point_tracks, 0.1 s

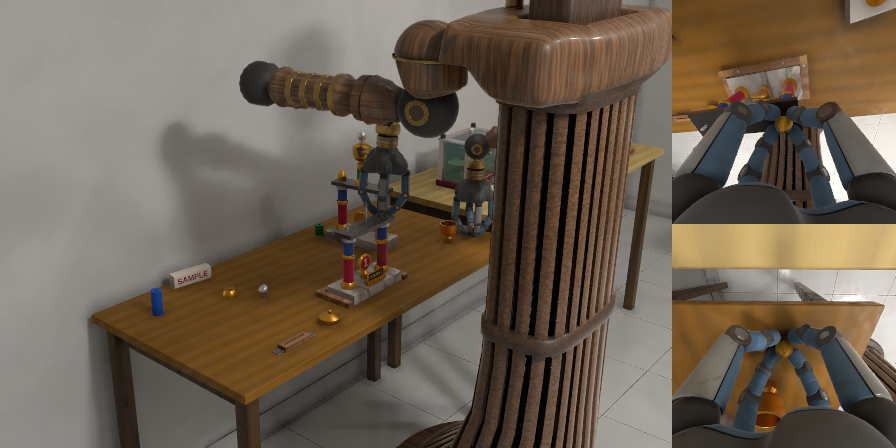R 448 19 2666, 1 93 36, 7 36 -93, 24, tips 0 -21 179, 21 -1 179, 0 22 179, -22 0 179. L 130 -41 2281, -5 96 29, 11 -28 95, 22, tips 0 20 179, 21 1 178, 0 -22 179, -21 -1 178. Base. Camera 1713, -1 -93 -36
0: (473.7, 194.1, 2.623)
1: (470.2, 226.4, 2.686)
2: (473.2, 231.2, 2.646)
3: (0.000, -0.021, 0.179)
4: (0.021, -0.001, 0.179)
5: (0.000, 0.022, 0.179)
6: (-0.022, 0.000, 0.179)
10: (384.4, 166.5, 2.246)
11: (381.8, 206.3, 2.301)
12: (380.9, 210.2, 2.261)
13: (0.000, 0.020, 0.179)
14: (0.021, 0.001, 0.178)
15: (0.000, -0.022, 0.179)
16: (-0.021, -0.001, 0.178)
base: (0.000, 0.000, 0.000)

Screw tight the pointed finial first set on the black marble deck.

0: (473.7, 194.2, 2.623)
1: (470.7, 227.2, 2.679)
2: (472.7, 230.4, 2.653)
3: (0.000, -0.017, 0.177)
4: (0.017, 0.000, 0.178)
5: (-0.001, 0.017, 0.176)
6: (-0.017, 0.000, 0.177)
10: (384.2, 166.2, 2.245)
11: (383.2, 206.8, 2.292)
12: (379.3, 209.0, 2.268)
13: (0.000, 0.017, 0.178)
14: (0.018, 0.001, 0.177)
15: (0.000, -0.019, 0.178)
16: (-0.019, -0.001, 0.177)
